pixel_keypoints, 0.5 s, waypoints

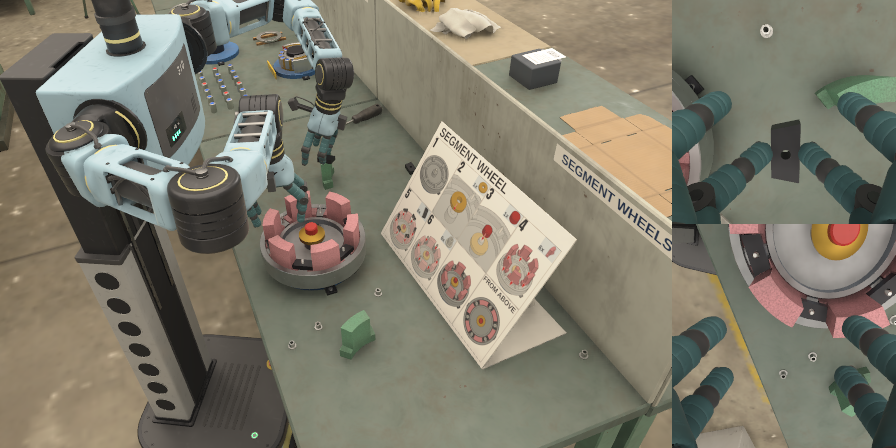R -113 -22 1133, 7 75 65, 99 -11 2, 69, tips 19 -42 131, 19 43 131, -19 42 131, -19 -43 131. L -43 -171 1387, -18 68 71, 31 -64 70, 63, tips 19 40 131, 19 -40 131, -19 -15 131, -19 18 131. Base. Camera 919, -7 -75 -65

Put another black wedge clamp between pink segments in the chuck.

R433407500421485500462478500t500500500i500500500m500501500r500500500 L482369436477416442468452433t500500500i500500500m500504499r500495498 B500500499
